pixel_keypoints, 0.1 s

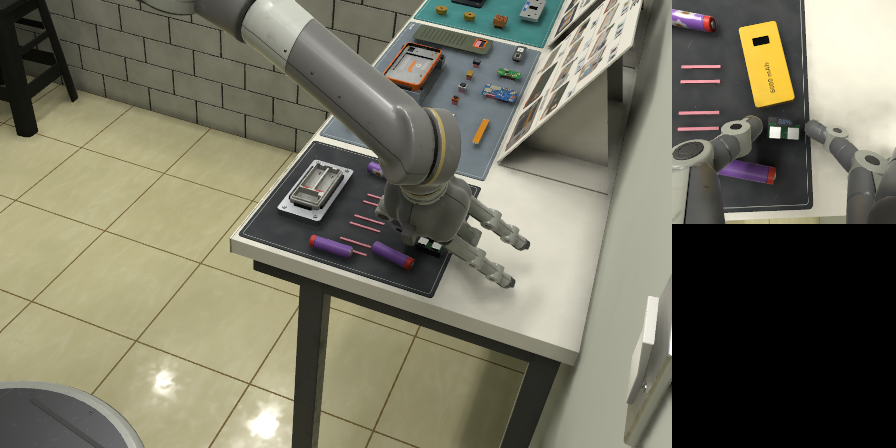R 140 17 1130, 17 38 91, 90 33 -30, 47, tips 0 -36 176, 30 125 157, 0 34 178, -30 125 157. Camera 751, 7 -77 -63

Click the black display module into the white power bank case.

R588469502571507502616530501t500500500i500500501m500500500r500500501
